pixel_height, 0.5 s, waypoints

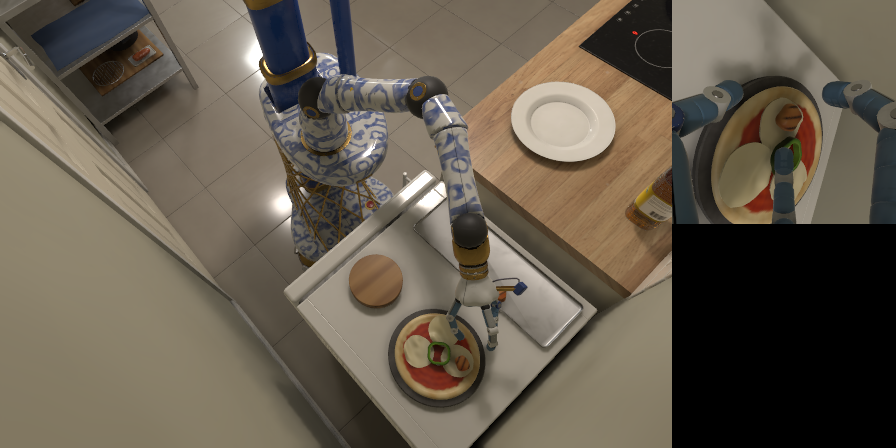R 214 1041 191, 12 66 -74, -73 -45 -52, 71, tips 0 -44 147, 36 21 147, -39 23 147. Base. Camera 1135, -10 90 42, 99 11 0

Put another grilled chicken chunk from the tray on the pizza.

R504284079499539487506t500497499i504503500m498501500 B500500500
